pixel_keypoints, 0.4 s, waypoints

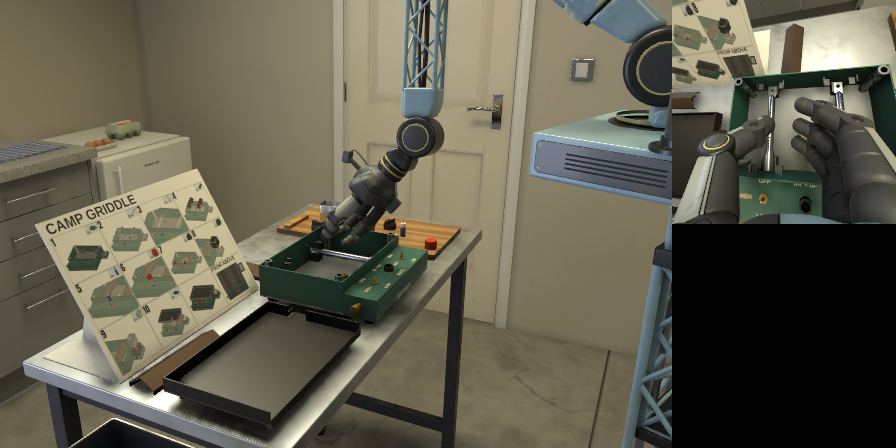R -1 14 1388, -62 68 39, 46 -8 88, 23, tips 0 -24 176, 30 22 178, 0 22 178, -30 22 178. Base. Camera 611, -1 -94 -33

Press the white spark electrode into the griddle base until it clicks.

R534451500482514465514504534t500439503i500589488m500560502r500589488 B500500500
